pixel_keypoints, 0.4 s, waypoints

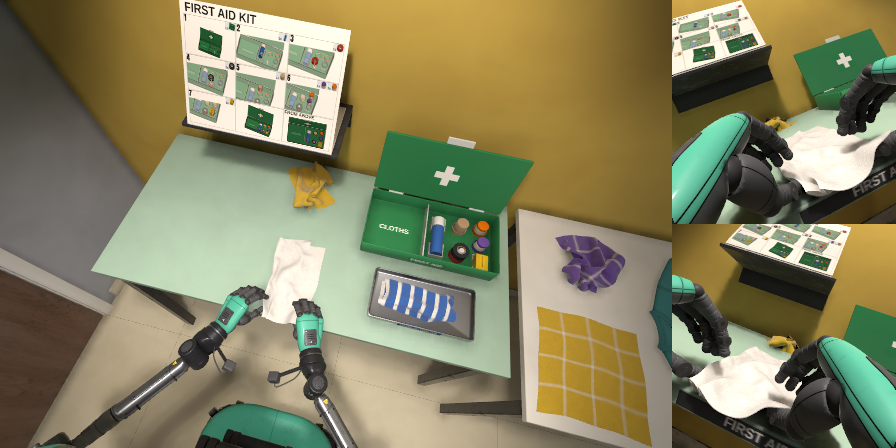R -118 257 985, -34 -24 91, 14 -97 -20, 25, tips 15 27 124, 21 68 126, 4 66 125, -13 63 122, -28 68 110. L -218 233 989, 53 -4 85, -28 93 22, 25, tips 15 -27 124, 20 -67 126, 4 -66 125, -12 -64 122, -28 -69 110. Base. Camera 1019, 5 -48 -87

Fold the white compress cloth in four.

R470662497457642498460617496t500499500i500500499m500503500r501505500l500503499 L393633498423629499428605497t500501500i501499499m500498500r500496500l500499500
